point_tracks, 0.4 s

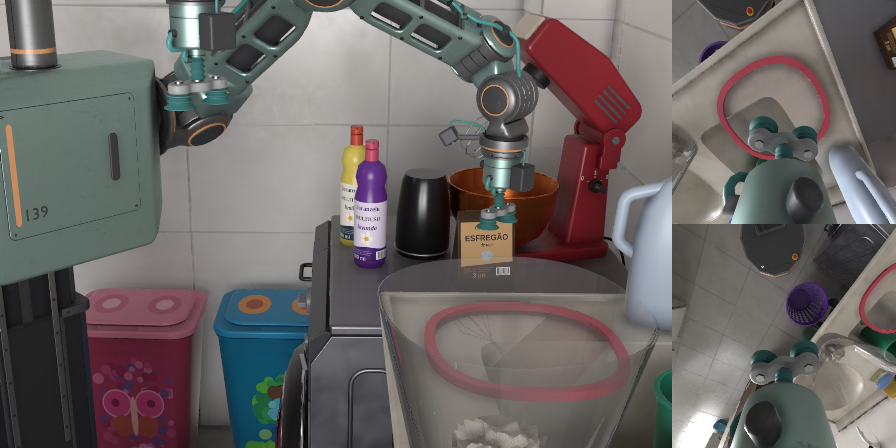R -144 -126 930, -1 94 33, 71 -23 67, 40. L 240 -1 1316, -2 94 33, 71 -22 67, 40. Camera 611, 1 -94 -33
0: (193.0, -14.4, 0.891)
1: (174.3, 107.4, 0.910)
2: (220.7, 99.7, 0.950)
10: (502.5, 143.8, 1.276)
11: (507.8, 217.9, 1.336)
12: (484.2, 226.9, 1.296)

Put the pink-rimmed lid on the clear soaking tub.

0: (192.8, -14.6, 0.890)
1: (174.1, 107.3, 0.910)
2: (220.4, 99.6, 0.950)
10: (514.1, 208.9, 1.290)
11: (519.5, 279.3, 1.349)
12: (496.4, 290.3, 1.309)
